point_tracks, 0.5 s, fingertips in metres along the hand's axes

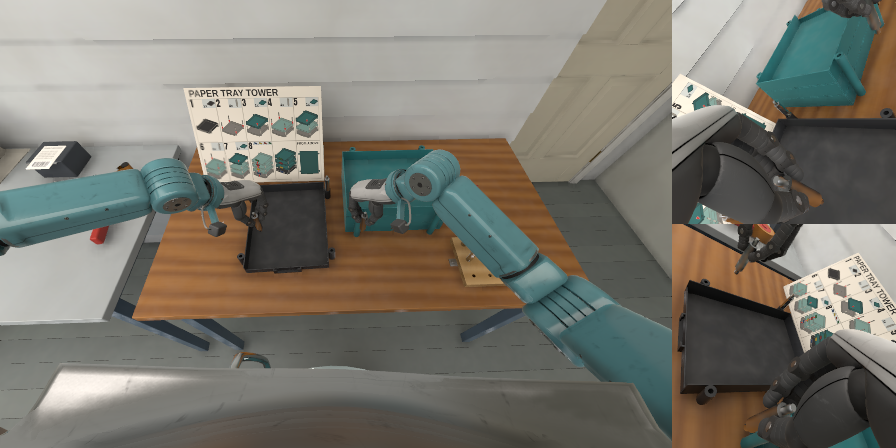R 65 -14 632, 0 56 83, -79 -51 34, 8, tips 16 33 125, 24 56 125, 6 57 126. L -190 -14 632, 1 56 83, -57 68 -46, 8, tips 16 -35 125, 24 -58 125, 7 -57 125. Base. Camera 717, 0 -56 -83
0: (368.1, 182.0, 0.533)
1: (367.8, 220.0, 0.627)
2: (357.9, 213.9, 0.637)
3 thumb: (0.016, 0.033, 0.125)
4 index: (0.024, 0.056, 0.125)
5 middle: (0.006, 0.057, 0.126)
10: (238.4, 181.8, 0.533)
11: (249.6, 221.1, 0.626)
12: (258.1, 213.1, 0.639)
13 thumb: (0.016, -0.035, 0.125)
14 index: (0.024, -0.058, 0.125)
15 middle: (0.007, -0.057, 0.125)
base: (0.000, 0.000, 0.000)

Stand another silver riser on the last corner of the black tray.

0: (369.2, 182.0, 0.533)
1: (367.1, 219.1, 0.629)
2: (360.1, 214.8, 0.636)
3 thumb: (0.015, 0.035, 0.124)
4 index: (0.024, 0.055, 0.125)
5 middle: (0.006, 0.056, 0.126)
10: (239.4, 181.7, 0.532)
11: (251.6, 219.9, 0.626)
12: (257.6, 214.2, 0.636)
13 thumb: (0.015, -0.039, 0.124)
14 index: (0.023, -0.056, 0.125)
15 middle: (0.006, -0.055, 0.125)
base: (-0.008, 0.045, 0.074)
